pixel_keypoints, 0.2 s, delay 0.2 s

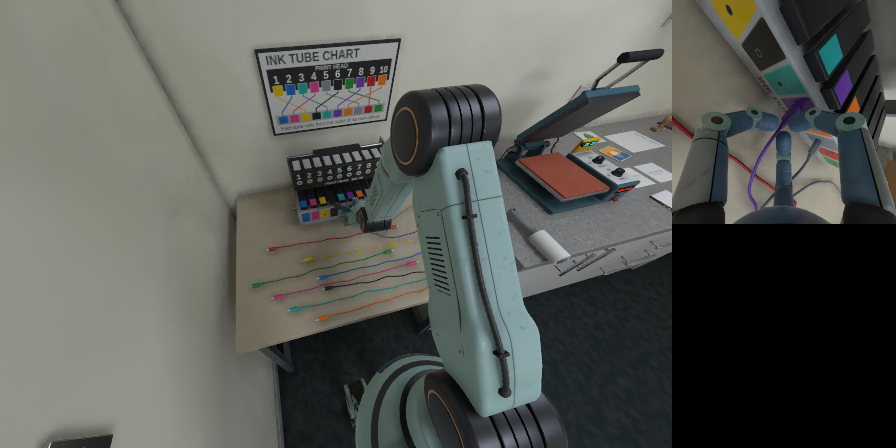R 70 -36 876, -14 -9 99, 78 -62 5, 13, tips 0 -15 133, 12 7 133, -13 7 133. Base. Head -14 52. Camera 1556, 0 -62 -78

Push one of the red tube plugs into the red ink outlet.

R526486484513488486523477486t500496500i504502500m497502500 B500500500
